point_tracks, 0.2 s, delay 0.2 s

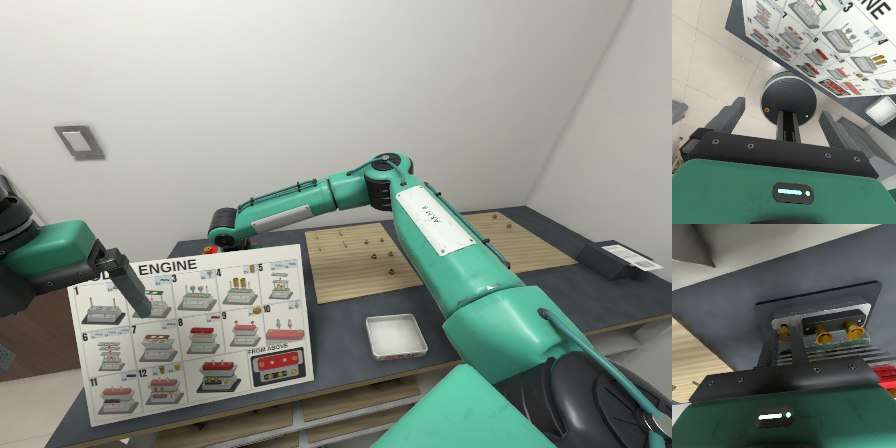R -251 155 656, -2 71 71, -99 6 -9, 17. L -294 120 254, 0 84 55, 85 -29 45, 110. Base. Head -32 33. Camera 557, 0 -84 -55
0: (237.8, 250.6, 0.571)
1: (256.0, 275.5, 0.658)
2: (242.8, 276.6, 0.654)
10: (-14.2, 246.3, 0.188)
11: (146.0, 303.2, 0.283)
12: (-12.4, 361.3, 0.225)
base: (0.000, 0.000, 0.000)
head: (-0.560, 0.576)

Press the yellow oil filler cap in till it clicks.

0: (238.3, 252.0, 0.574)
1: (253.4, 276.8, 0.660)
2: (246.2, 277.4, 0.658)
